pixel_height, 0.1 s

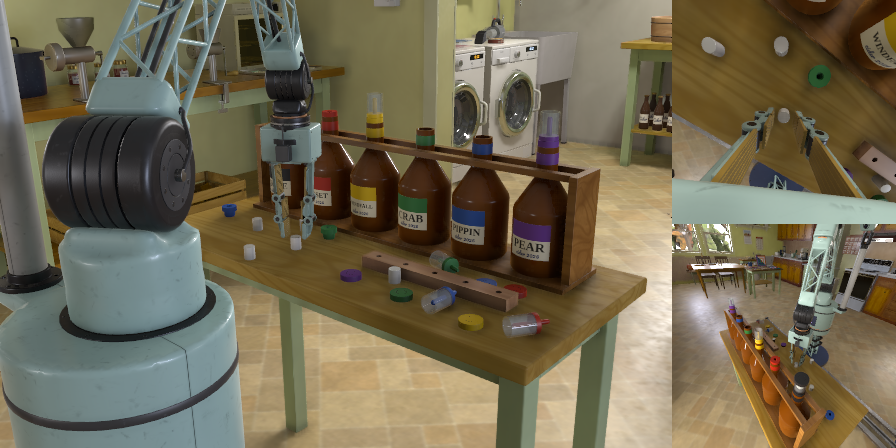R -110 532 1588, 0 100 0, 96 0 -29, 38. Camera 586, -1 32 95, 100 3 0

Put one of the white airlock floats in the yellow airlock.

R294229046500500500500
